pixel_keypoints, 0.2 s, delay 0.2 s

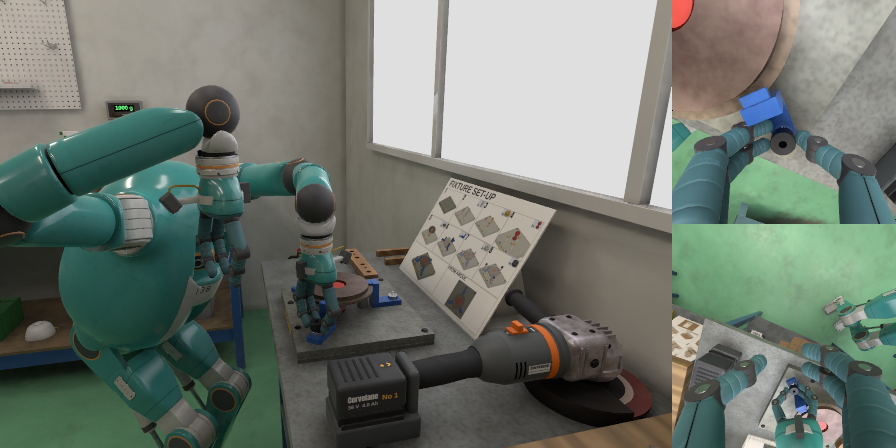R -167 72 643, 1 97 26, -64 -19 75, 37, tips 0 -28 145, 12 27 146, -12 27 146. L -34 190 811, 1 97 26, 62 19 -76, 25, tips 0 21 145, 12 -20 146, -12 -22 146. Base. Camera 455, -1 -97 -26

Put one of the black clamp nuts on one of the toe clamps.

R384453500398575502383561497t500501500i500500500m500499500 L480541492488634495475624490t500500500i500499500m500501500 B500500500
